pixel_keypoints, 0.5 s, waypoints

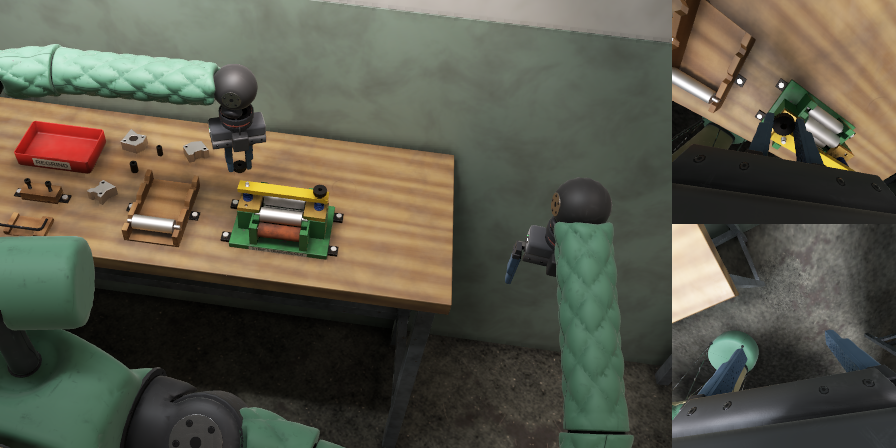R 370 107 1247, -6 65 76, 97 23 -12, 110. L -209 -130 1512, -6 65 76, 96 -16 22, 28. Base. Camera 1228, 6 -65 -76

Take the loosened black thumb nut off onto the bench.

R725524500 L390347562398413550387401566
